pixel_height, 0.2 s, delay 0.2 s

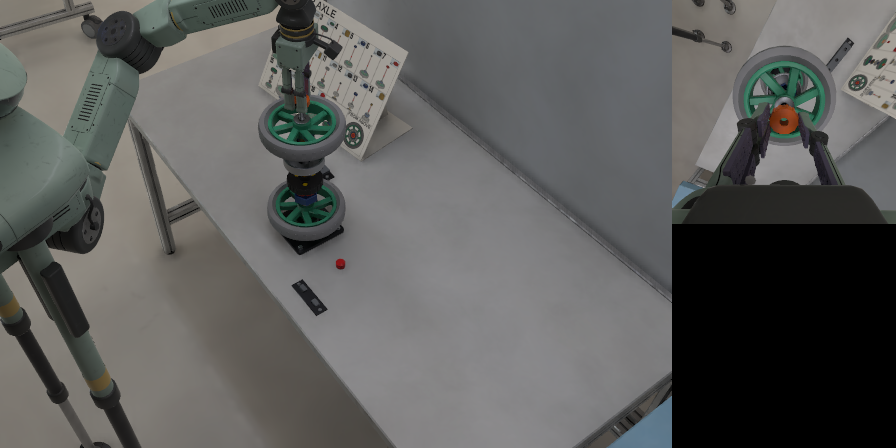R -74 942 1176, 0 100 0, 36 0 93, 36. Base. Camera 1334, 0 75 66, 100 0 0

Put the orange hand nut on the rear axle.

R300102373500500500492 B500500500
